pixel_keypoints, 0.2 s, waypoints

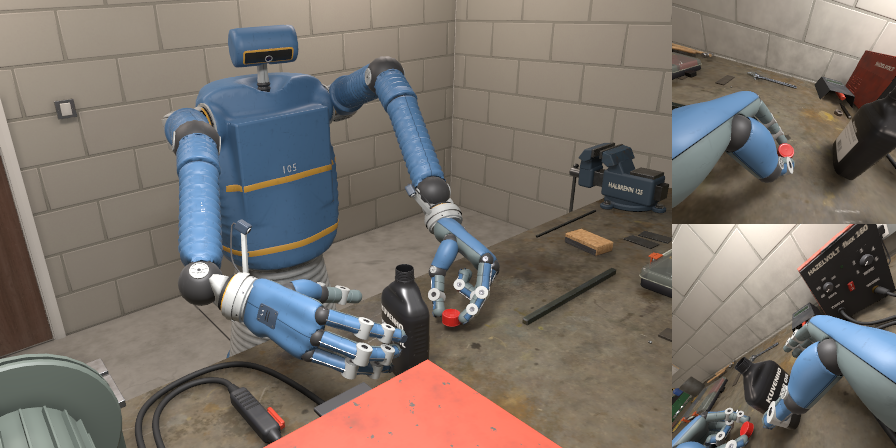R 61 169 1021, 89 14 44, 38 34 -86, 142, tips 26 -9 198, 37 159 200, 7 159 200, -22 160 194. L 252 186 1219, -34 90 -27, -83 -16 53, 16, tips 26 -46 197, 28 -105 199, 11 -72 101, -19 -69 90. Camera 1594, -5 -92 -38

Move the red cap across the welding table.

R473631500516608498552670502t500500501i500500500m500500500r500500500 L635536533615607532624611539t503476493i504524493m500500500r500500500
